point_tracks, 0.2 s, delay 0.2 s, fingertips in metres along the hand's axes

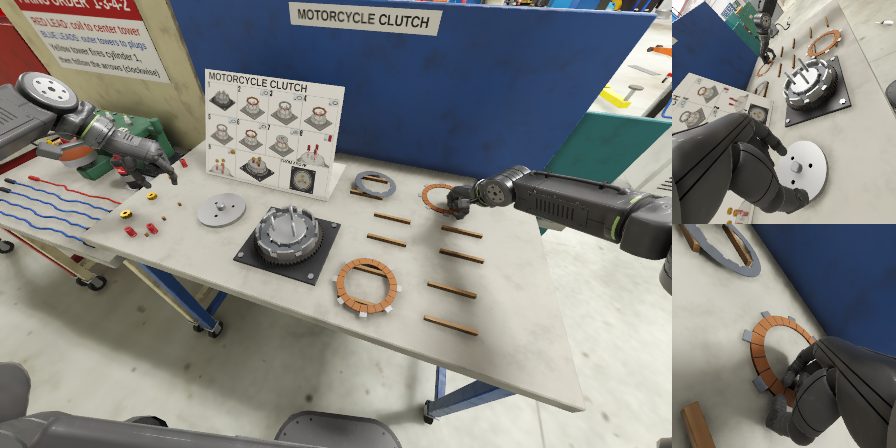R 332 -32 715, 0 66 75, -14 -74 66, 5, tips 15 26 90, 16 50 91, 5 37 59, -8 34 52, -18 33 47. L -390 -92 558, 0 66 75, -98 15 -13, 27, tips 12 -12 105, 13 -67 105, 5 -36 62, -8 -34 56, -18 -33 50. Base. Camera 509, 0 -66 -75
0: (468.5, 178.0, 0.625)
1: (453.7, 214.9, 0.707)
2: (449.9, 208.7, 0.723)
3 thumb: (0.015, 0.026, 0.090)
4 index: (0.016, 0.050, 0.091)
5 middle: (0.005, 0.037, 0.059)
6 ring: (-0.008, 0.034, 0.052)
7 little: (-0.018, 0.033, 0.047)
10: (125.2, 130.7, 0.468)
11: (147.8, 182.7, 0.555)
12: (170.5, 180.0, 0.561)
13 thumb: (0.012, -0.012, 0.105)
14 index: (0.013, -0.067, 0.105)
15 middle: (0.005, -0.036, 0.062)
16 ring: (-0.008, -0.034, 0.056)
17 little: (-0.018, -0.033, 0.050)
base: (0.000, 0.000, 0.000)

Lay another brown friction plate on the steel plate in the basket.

0: (472.4, 170.9, 0.604)
1: (455.5, 208.3, 0.690)
2: (452.3, 203.2, 0.702)
3 thumb: (0.015, 0.036, 0.087)
4 index: (0.016, 0.041, 0.087)
5 middle: (0.005, 0.037, 0.058)
6 ring: (-0.008, 0.034, 0.051)
7 little: (-0.018, 0.034, 0.047)
10: (125.7, 130.6, 0.469)
11: (148.0, 182.6, 0.556)
12: (170.9, 179.9, 0.562)
16 ring: (-0.008, -0.034, 0.055)
